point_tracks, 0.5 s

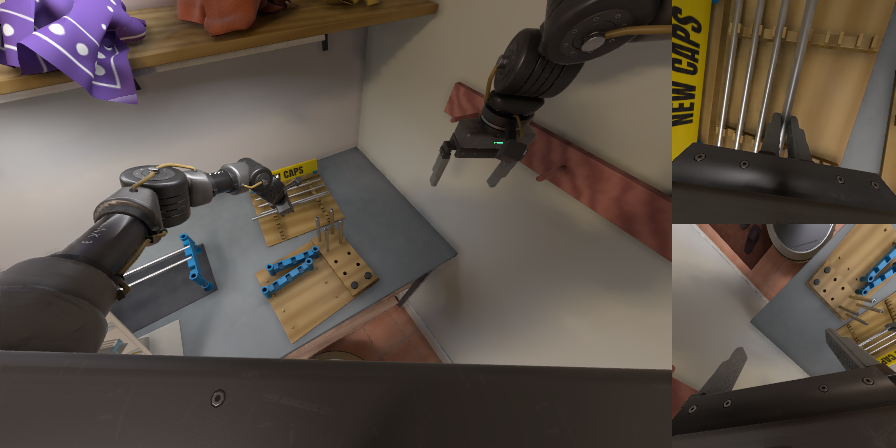R 265 -92 473, 0 57 82, -100 -2 1, 110. L -183 -69 902, 10 19 98, 40 89 -22, 10. Base. Head 1 54. Camera 776, 0 -57 -82
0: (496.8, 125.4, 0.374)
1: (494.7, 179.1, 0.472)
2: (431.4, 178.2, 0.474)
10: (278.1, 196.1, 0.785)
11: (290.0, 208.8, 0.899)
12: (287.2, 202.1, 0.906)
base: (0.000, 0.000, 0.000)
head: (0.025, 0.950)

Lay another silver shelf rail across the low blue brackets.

0: (496.4, 125.3, 0.373)
1: (494.5, 179.1, 0.471)
2: (431.1, 178.2, 0.473)
10: (236.1, 207.6, 0.708)
11: (255.3, 221.5, 0.818)
12: (253.4, 216.8, 0.825)
